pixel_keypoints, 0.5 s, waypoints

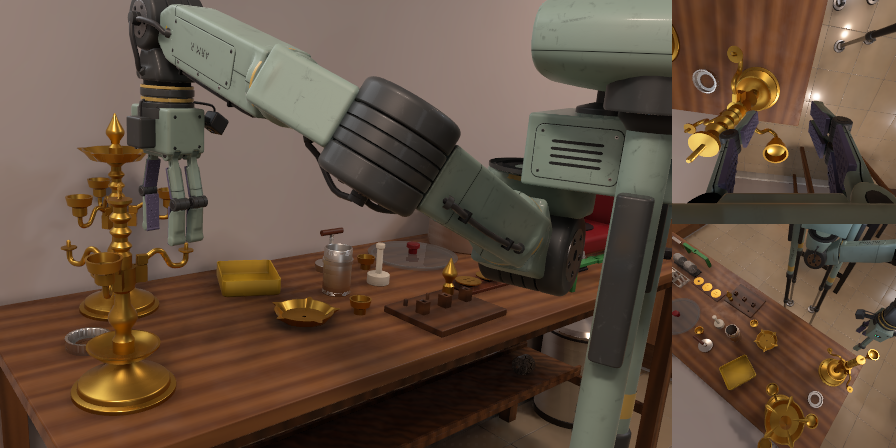R -213 0 805, -6 97 24, 73 21 -65, 66. Base. Camera 467, 6 -97 -24

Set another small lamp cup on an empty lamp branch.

R452385666431496655470513666 B500500500
